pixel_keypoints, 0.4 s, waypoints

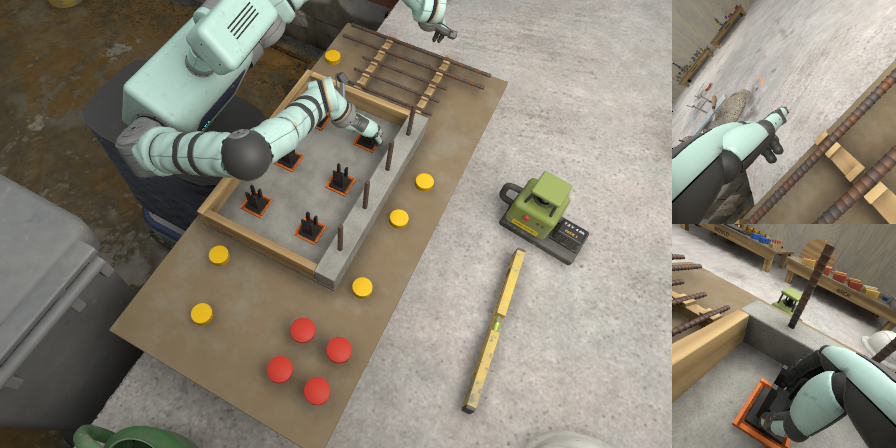R 85 -227 1234, 14 14 98, 87 46 -19, 22, tips 12 20 104, 18 54 105, 3 55 105. L 272 -495 1353, -6 55 83, -47 72 -51, 0, tips 54 -80 67, 20 -68 88, 4 -71 94. Base. Camera 1217, 0 -47 -88

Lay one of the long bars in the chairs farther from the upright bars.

R528342500528364499537370501t502519495i499487496m501494498 L603191517592250516595244516t499500499i500500500m500500500
